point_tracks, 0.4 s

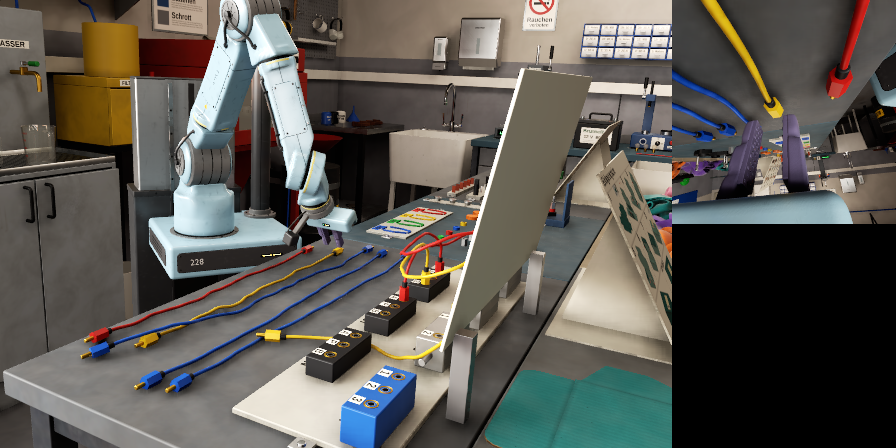R -16 33 1325, 23 72 65, -87 -15 47, 21. Camera 393, 4 -97 -24
0: (313.7, 197.3, 1.247)
1: (335.8, 239.8, 1.315)
2: (319.5, 236.7, 1.335)

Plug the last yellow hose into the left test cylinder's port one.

0: (317.2, 207.8, 1.265)
1: (338.8, 249.2, 1.334)
2: (322.7, 246.0, 1.353)
